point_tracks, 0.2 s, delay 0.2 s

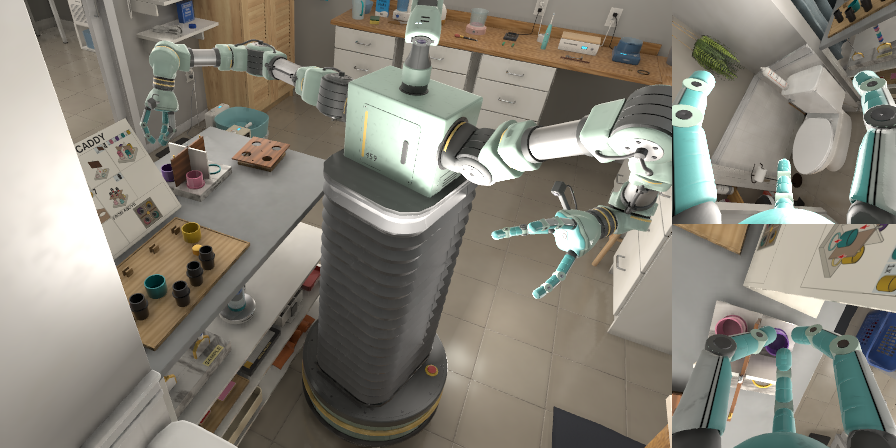R -534 -255 1409, -20 93 31, -86 -31 40, 20, tips 0 -18 147, 15 9 146, -15 9 147. L 354 52 881, -94 32 -14, -26 -37 89, 142, tips 0 82 147, 71 -41 147, -71 -41 147. Base. Camera 897, 5 -78 -63
0: (161.7, 98.3, 1.372)
1: (163.1, 140.1, 1.401)
2: (153.7, 137.0, 1.417)
3: (0.000, -0.018, 0.147)
4: (0.015, 0.009, 0.146)
5: (-0.015, 0.009, 0.147)
10: (577.5, 229.6, 0.897)
11: (498.1, 233.7, 0.953)
12: (551.5, 269.9, 0.808)
13: (0.000, 0.082, 0.147)
14: (0.071, -0.041, 0.147)
15: (-0.071, -0.041, 0.147)
base: (0.000, 0.000, 0.000)

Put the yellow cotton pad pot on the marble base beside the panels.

0: (173.5, 124.0, 1.318)
1: (172.5, 167.0, 1.341)
2: (162.3, 163.3, 1.355)
3: (0.000, -0.019, 0.146)
4: (0.015, 0.009, 0.147)
10: (577.6, 229.8, 0.897)
11: (498.2, 233.8, 0.953)
12: (551.7, 270.1, 0.808)
